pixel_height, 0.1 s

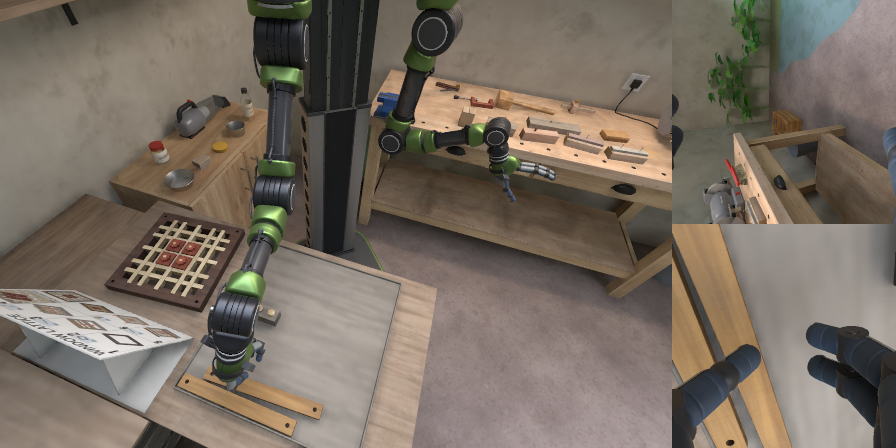R -177 800 244, 8 98 19, 40 -21 89, 29, tips 0 -24 146, 12 23 147, -12 22 146. L 688 694 798, 81 42 -41, -37 91 19, 126, tips 0 75 145, 12 -74 147, -12 -74 147. Base. Camera 882, 3 75 66, 100 -4 0

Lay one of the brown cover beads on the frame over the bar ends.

R256381074500487499501i500500500m500500500 L529186188i500500500m500500500 B500500500
